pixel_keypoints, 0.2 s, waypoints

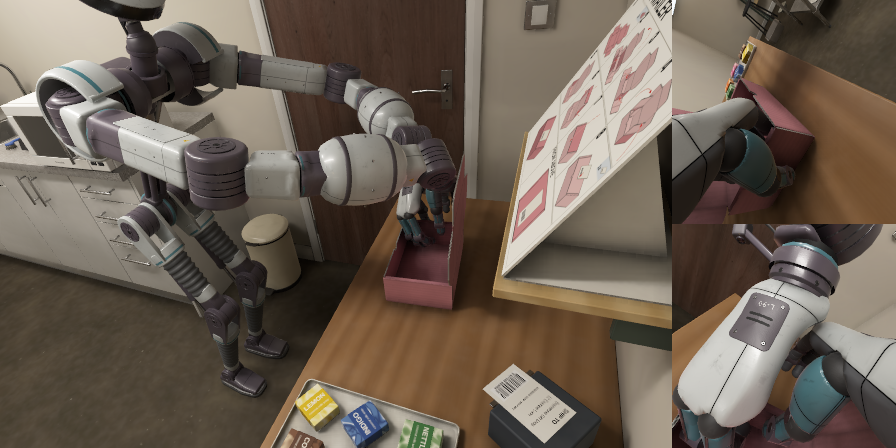R 290 -19 1110, 25 81 53, 40 -59 70, 76, tips 23 10 154, 30 106 155, 6 106 155. L 247 28 1122, 55 77 34, 50 -62 60, 13, tips 23 -48 153, 29 -86 153, 5 -78 153. Base. Camera 1576, -16 -80 -58

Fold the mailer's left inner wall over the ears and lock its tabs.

R601417481604492484610464480t498502500i500503500m500502500 L568462501595504508586526492t496521499i501485501m500492501 B500500500
